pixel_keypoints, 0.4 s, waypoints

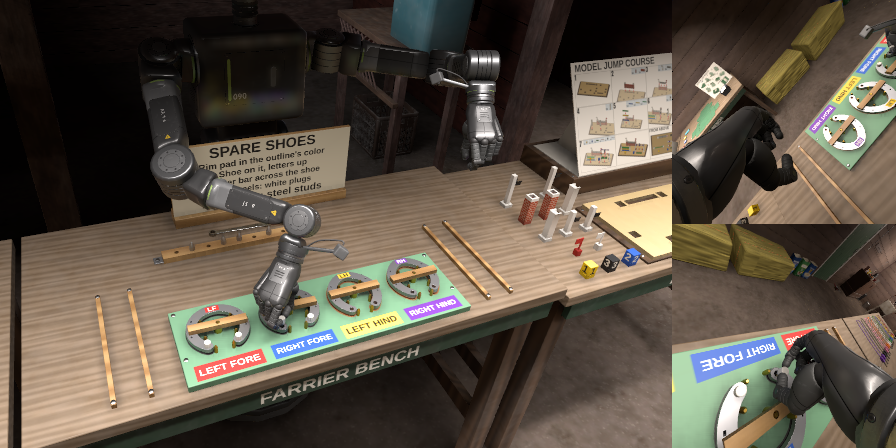R -118 208 1192, -8 81 58, -44 50 -75, 2, tips 18 34 106, 19 58 108, 6 44 64, -10 43 57, -22 42 52. L 301 -134 1277, -8 81 58, -7 -58 81, 14, tips 18 -26 106, 17 -68 108, 6 -43 74, -10 -40 66, -21 -39 60. Base. Camera 920, 7 -81 -59

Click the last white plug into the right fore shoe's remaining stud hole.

R445588506446646504442653508t501504498i501496497m500500500r500500499l500500500 L642339500628405502632418498t500500500i500501500m500500500r500500499l500500499 B500500500
